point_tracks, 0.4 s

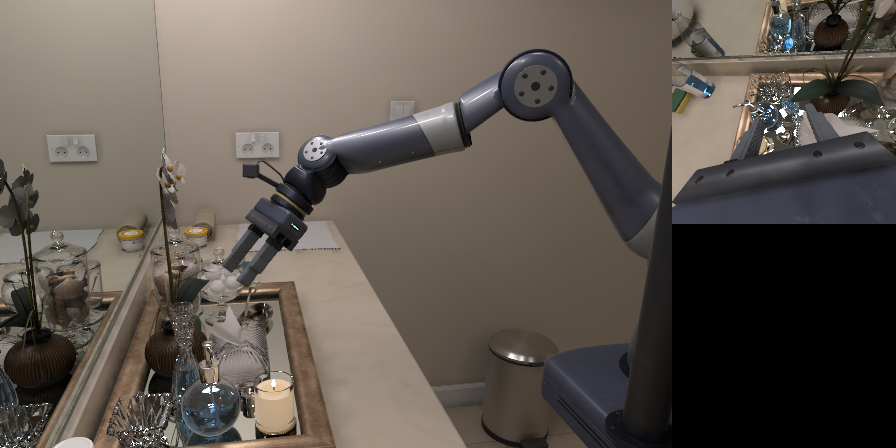R -155 74 889, -61 79 -12, -49 -25 84, 61. Camera 1363, 1 -96 -28
0: (284.1, 210.2, 0.903)
1: (246.6, 277.9, 0.855)
2: (229.1, 261.6, 0.922)

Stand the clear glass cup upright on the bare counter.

0: (243.1, 225.9, 0.880)
1: (207.2, 299.2, 0.837)
2: (192.2, 281.1, 0.905)
